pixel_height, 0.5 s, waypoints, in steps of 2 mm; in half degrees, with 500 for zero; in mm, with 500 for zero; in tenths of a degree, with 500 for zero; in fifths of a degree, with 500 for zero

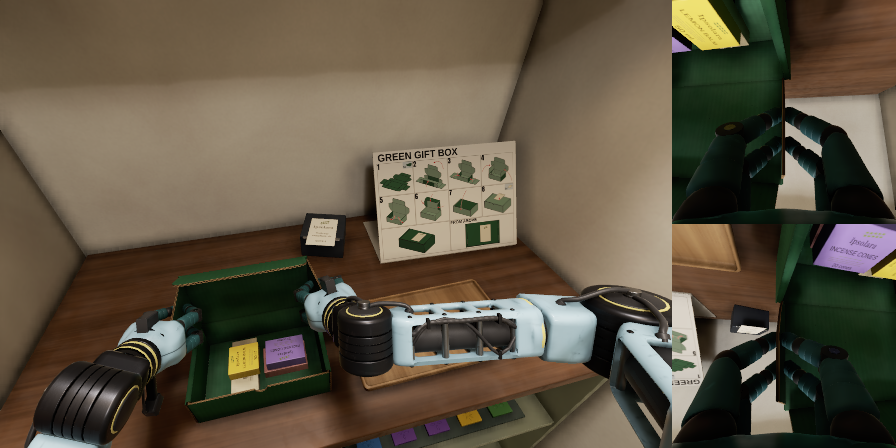R -38 463 383, -34 55 76, -91 1 -41, 0, tips 18 -10 130, 19 3 129, -19 5 130, -19 -8 130. L -266 464 327, -7 55 83, -100 -1 -8, 0, tips 19 5 131, 19 -7 130, -19 -7 130, -19 5 130. Base. Head -13 38. Camera 1443, 0 61 79, 100 0 0

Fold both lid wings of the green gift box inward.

R310303485519532510500t500523486i500471478m500468476r500531478 L189327484521468500500t500476486i500534474m500534473r500473482 B500500500
